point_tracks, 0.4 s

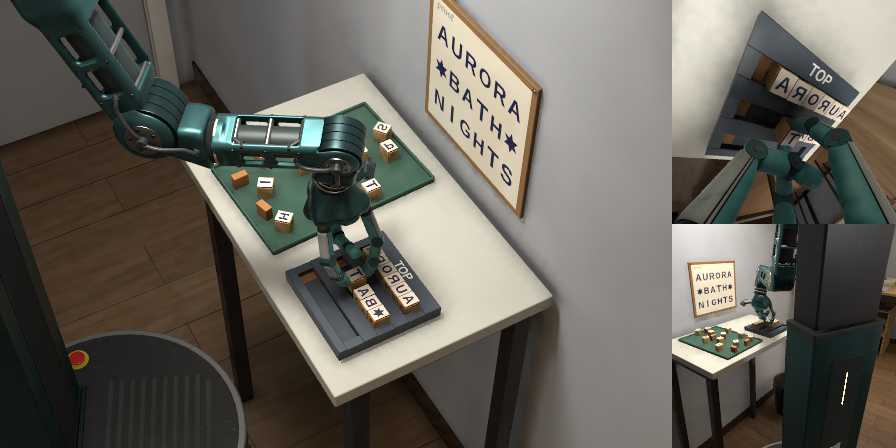R 23 65 1689, 20 86 47, 43 35 -83, 32, tips 0 30 106, 19 11 156, -19 11 156. Base. Camera 1357, -2 -67 -74
0: (334.1, 197.1, 1.633)
1: (342.7, 259.7, 1.711)
2: (357.9, 273.0, 1.668)
3: (0.000, 0.030, 0.106)
4: (0.019, 0.011, 0.156)
5: (-0.019, 0.011, 0.156)
base: (0.000, 0.000, 0.000)

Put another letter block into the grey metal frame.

0: (334.9, 201.5, 1.639)
1: (345.3, 266.0, 1.711)
2: (356.0, 275.5, 1.679)
3: (0.000, 0.029, 0.106)
4: (0.006, 0.003, 0.151)
5: (-0.006, 0.003, 0.151)
